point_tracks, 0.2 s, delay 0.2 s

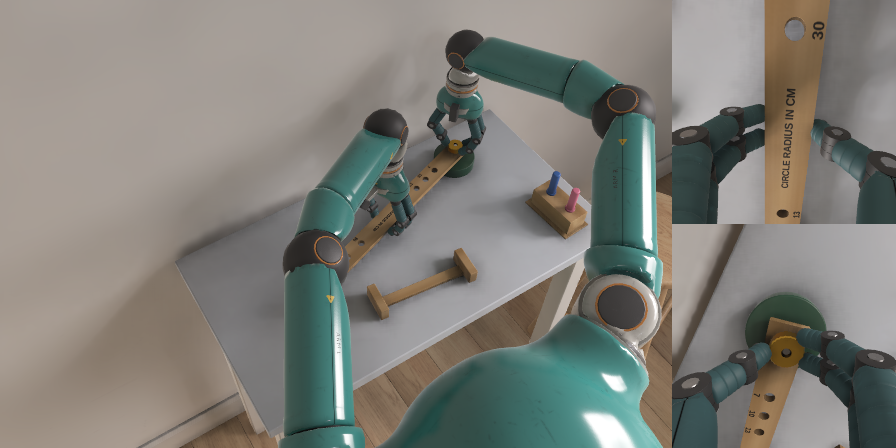R 241 -165 1452, 5 60 80, 92 29 -27, 21, tips 0 -19 145, 12 19 147, -12 19 147. L 97 -8 1370, 6 63 77, -75 -48 45, 32, tips 0 29 145, 12 -21 146, -12 -21 146. Base. Camera 1138, -5 -60 -80
0: (459.2, 97.7, 1.357)
1: (444.3, 138.9, 1.458)
2: (463.7, 144.1, 1.447)
3: (0.000, -0.019, 0.145)
4: (0.012, 0.019, 0.147)
5: (-0.012, 0.019, 0.147)
10: (385.3, 176.1, 1.277)
11: (375.1, 212.4, 1.382)
12: (396.5, 225.5, 1.359)
13: (0.000, 0.029, 0.145)
14: (0.012, -0.021, 0.146)
15: (-0.012, -0.021, 0.146)
base: (0.000, 0.000, 0.000)

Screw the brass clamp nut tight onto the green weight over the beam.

0: (459.1, 97.7, 1.355)
1: (442.8, 141.4, 1.453)
2: (465.0, 141.6, 1.450)
3: (0.000, -0.022, 0.145)
4: (0.012, 0.021, 0.147)
5: (-0.012, 0.022, 0.147)
10: (385.3, 176.3, 1.278)
11: (378.2, 214.4, 1.379)
12: (393.5, 223.8, 1.362)
13: (0.000, 0.010, 0.140)
14: (0.012, -0.005, 0.140)
15: (-0.012, -0.007, 0.142)
